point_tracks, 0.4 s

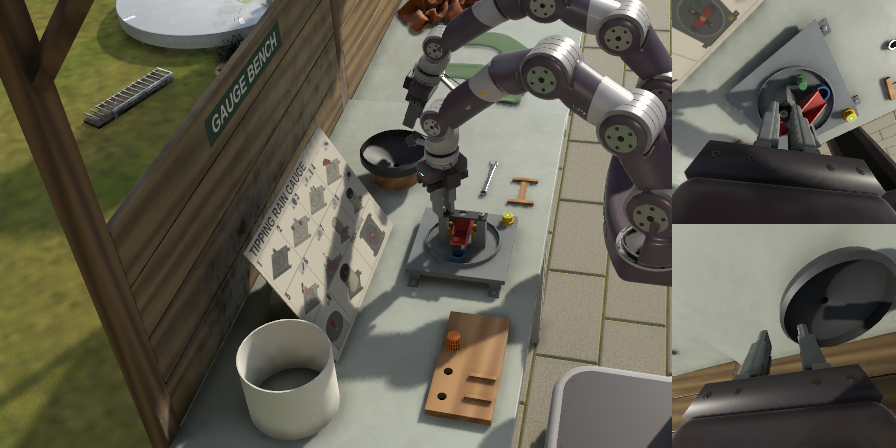R 188 -261 2079, -20 65 73, -43 61 -66, 39. L 228 -36 1806, 11 76 64, 89 -36 28, 17. Base. Camera 1274, -11 -76 -64
0: (425.7, 77.8, 1.991)
1: (416.4, 109.7, 2.098)
2: (407.6, 122.4, 2.059)
10: (440.9, 160.1, 1.730)
11: (449.9, 202.7, 1.811)
12: (435.0, 209.0, 1.801)
base: (0.000, 0.000, 0.000)

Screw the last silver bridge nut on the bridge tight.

0: (425.8, 77.8, 1.991)
1: (416.4, 109.6, 2.098)
2: (407.6, 122.4, 2.059)
10: (440.8, 160.1, 1.729)
11: (447.2, 206.1, 1.804)
12: (437.7, 205.7, 1.808)
